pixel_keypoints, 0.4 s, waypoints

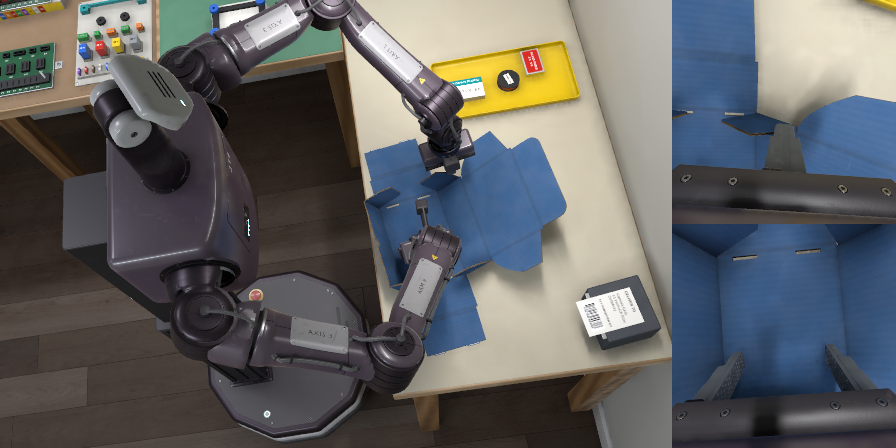R 200 51 1639, 3 2 100, 96 -28 -2, 91. L 259 -125 1626, 23 35 91, 94 -32 -12, 0. Base. Camera 1561, -14 -38 -91

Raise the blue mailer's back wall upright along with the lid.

R591536506564545506609525506 L578395503599421499590426501 B500500500
